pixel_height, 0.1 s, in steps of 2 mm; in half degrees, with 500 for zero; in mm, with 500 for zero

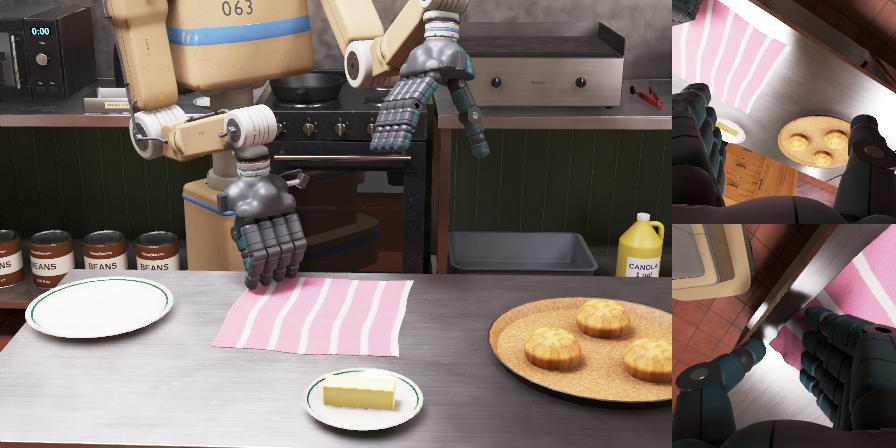R -146 663 1617, 4 100 -3, 58 -5 -82, 43, tips 0 -36 180, 43 33 184, 14 33 184, -14 33 184, -43 33 184. L 173 423 1604, -6 95 -30, 90 19 40, 156, tips 0 97 180, 43 -93 183, 14 -93 183, -14 -93 183, -43 -93 183. Camera 1592, 0 34 94, 100 1 0

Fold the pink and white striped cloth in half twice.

R261264465499500499510t500493501i500505500m500505500r500505500l500505500 L435141584
